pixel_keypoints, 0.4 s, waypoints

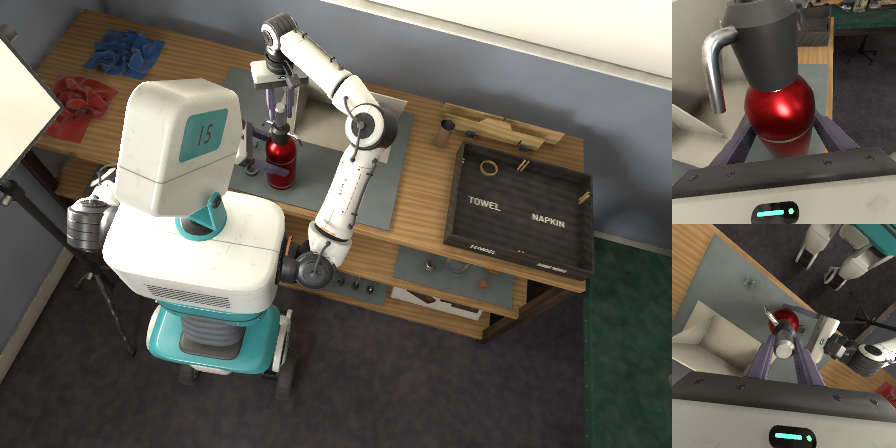R -146 -293 1190, -10 45 89, -96 19 -21, 33. L -162 -201 1373, 76 22 61, 9 89 -44, 93. Base. Camera 1271, 10 -45 -89

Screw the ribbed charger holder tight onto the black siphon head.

R444283500451339492438327508 L412381501447422502446380499 B500500500
